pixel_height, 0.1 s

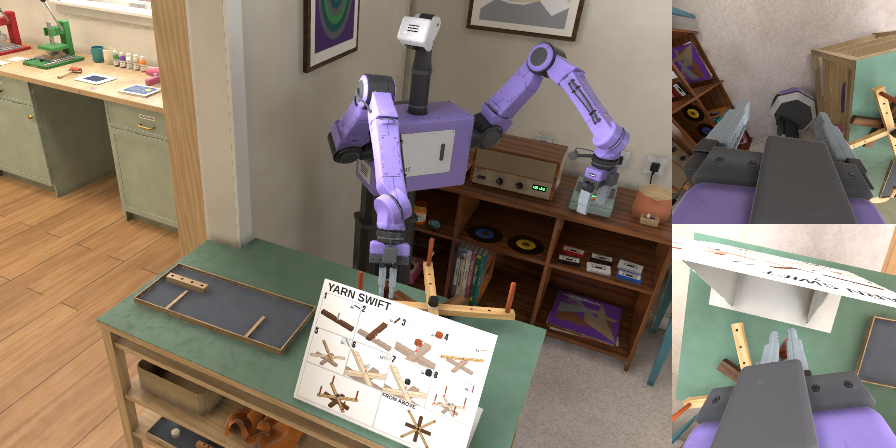R 150 844 1141, -4 90 -43, -100 -1 8, 13. L 780 773 1504, 0 100 0, -78 0 -63, 94. Base. Camera 1075, 2 50 87, 100 -3 0

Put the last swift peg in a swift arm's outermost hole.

R421300230499473499487 L591204302 B500500500
